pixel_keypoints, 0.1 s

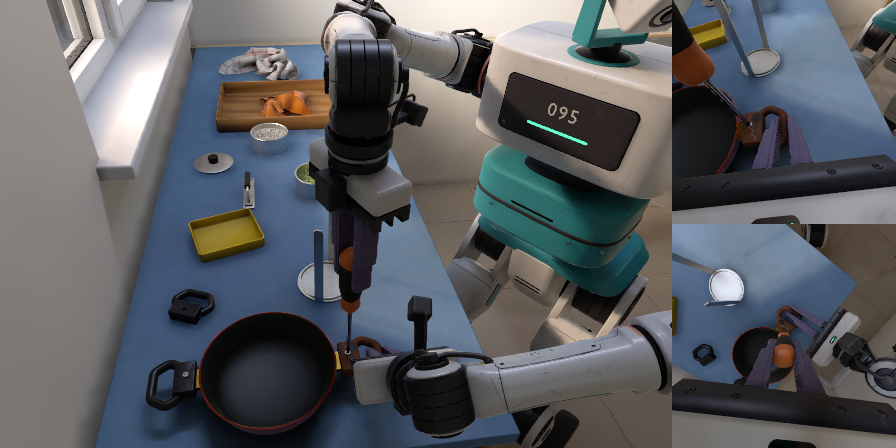R 21 61 608, -1 78 63, 55 53 -64, 28. L 66 203 733, -14 11 98, 98 -10 16, 13. Base. Camera 660, 2 -78 -63

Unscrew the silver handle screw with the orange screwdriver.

R519449493506553487525577501 L563717500548694499535696501 B500500500
